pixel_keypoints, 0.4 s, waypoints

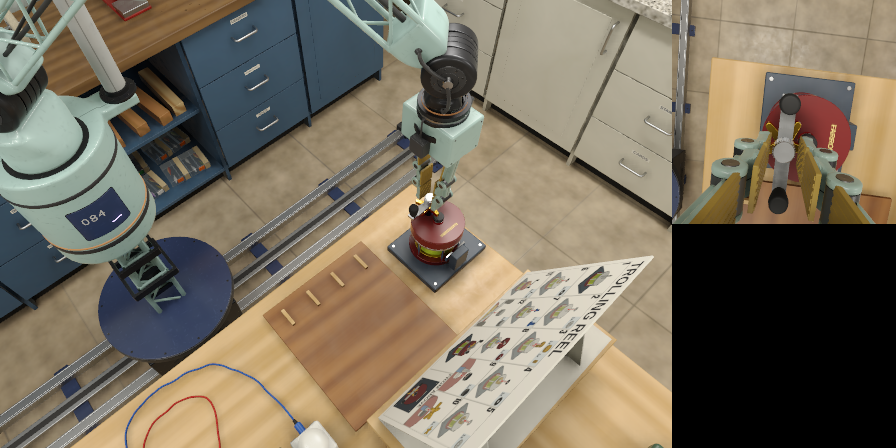R 198 -64 1068, 7 55 83, 63 62 -46, 29. Camera 1056, -7 -55 -83

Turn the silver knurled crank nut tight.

R599397500582451494605456506
